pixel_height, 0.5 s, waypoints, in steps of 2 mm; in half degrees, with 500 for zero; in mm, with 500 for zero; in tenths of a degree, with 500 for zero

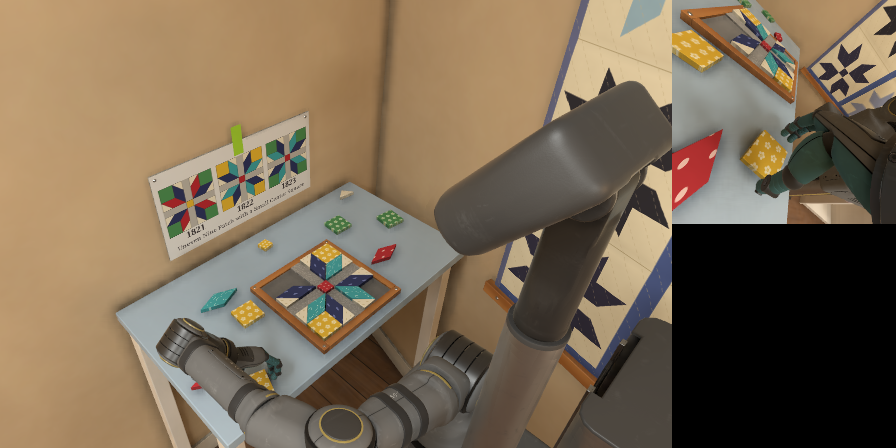R -150 834 557, 0 100 0, 89 0 45, 66, tips 12 0 105, 18 78 106, 3 79 105. Base. Camera 1691, 1 63 78, 100 -1 0

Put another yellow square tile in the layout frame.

R255381419500500500495t501505501i500498500m500499500 B500500500
